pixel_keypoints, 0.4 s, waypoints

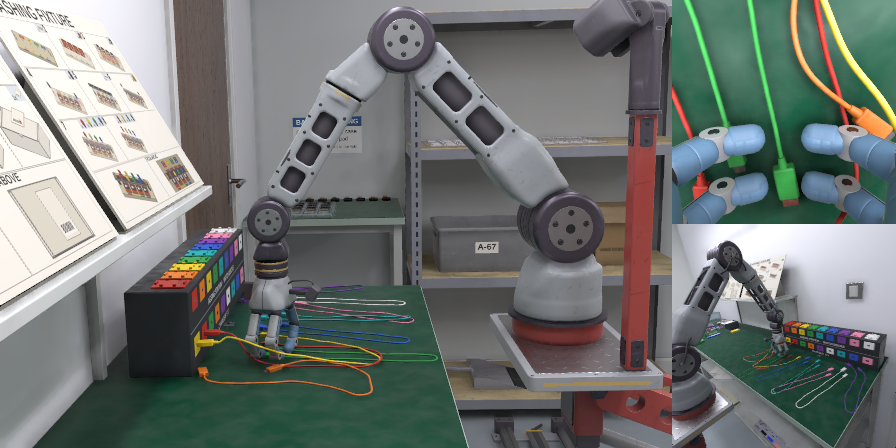R -111 238 1410, 2 99 17, -30 16 -94, 22, tips 19 -19 131, 18 19 131, -18 19 131, -18 -19 131. Base. Camera 476, -2 -99 -17

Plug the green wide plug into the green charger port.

R437599501443688502437701501t500500500i500500500m500500500r500500500 B500500500
